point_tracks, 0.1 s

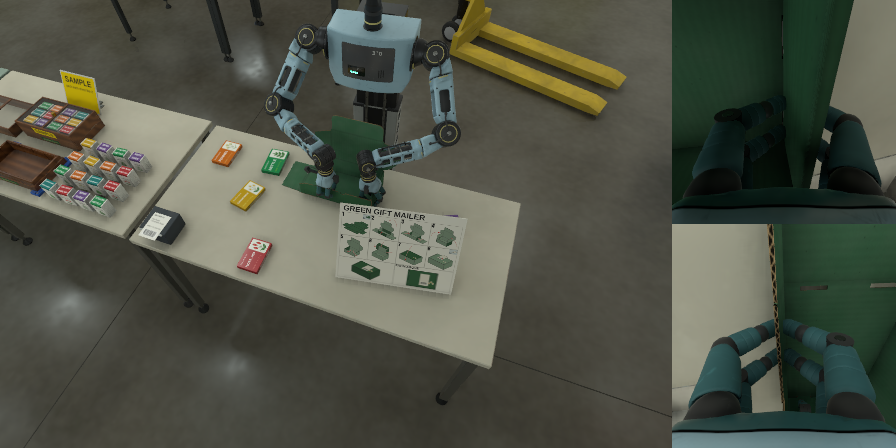R -34 -127 1705, 5 56 83, 39 -77 50, 0, tips 19 -8 127, 19 4 126, -19 5 126, -19 -7 127. L 151 -100 1709, 18 59 79, 91 20 -36, 3, tips 18 15 129, 19 -4 126, -19 -3 126, -19 16 129. Base. Camera 2190, -4 -56 -83
0: (324.8, 172.8, 1.606)
1: (325.7, 193.9, 1.700)
2: (327.7, 190.3, 1.710)
3: (0.019, -0.008, 0.127)
4: (0.019, 0.004, 0.126)
5: (-0.019, 0.005, 0.126)
6: (-0.019, -0.007, 0.127)
10: (368.3, 179.0, 1.614)
11: (374.4, 199.2, 1.704)
12: (369.1, 198.2, 1.713)
13: (0.018, 0.015, 0.129)
14: (0.019, -0.004, 0.126)
15: (-0.019, -0.003, 0.126)
16: (-0.019, 0.016, 0.129)
base: (0.000, 0.000, 0.000)

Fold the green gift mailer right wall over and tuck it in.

0: (325.3, 174.3, 1.613)
1: (326.2, 195.1, 1.708)
2: (328.2, 191.6, 1.718)
3: (0.019, 0.007, 0.119)
4: (0.019, -0.017, 0.112)
5: (-0.019, -0.017, 0.113)
6: (-0.019, 0.018, 0.111)
10: (367.6, 180.4, 1.621)
11: (373.2, 200.3, 1.712)
12: (368.7, 199.4, 1.719)
13: (0.018, 0.000, 0.122)
14: (0.019, 0.007, 0.120)
15: (-0.019, 0.010, 0.118)
16: (-0.019, -0.007, 0.117)
